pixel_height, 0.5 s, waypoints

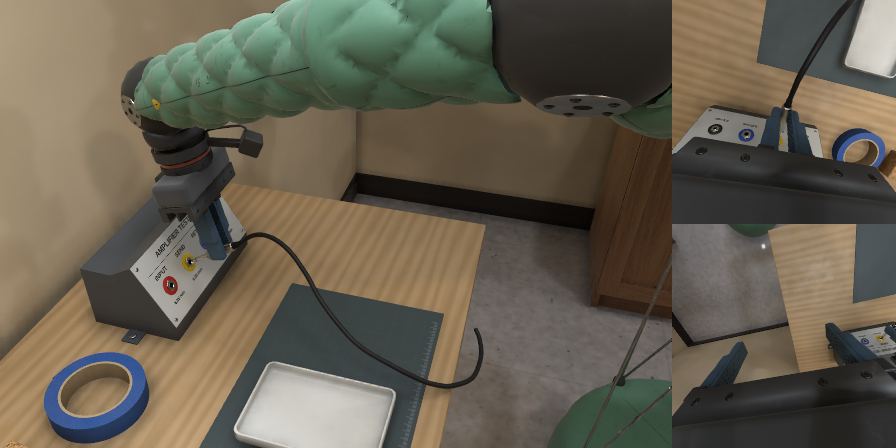R 56 327 900, 0 100 0, -30 0 -95, 110. L -154 500 659, 22 97 -7, -29 0 -96, 12. Camera 601, 0 58 82, 100 1 0

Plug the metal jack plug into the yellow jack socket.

R376048274500500500500 L213248094500500500488
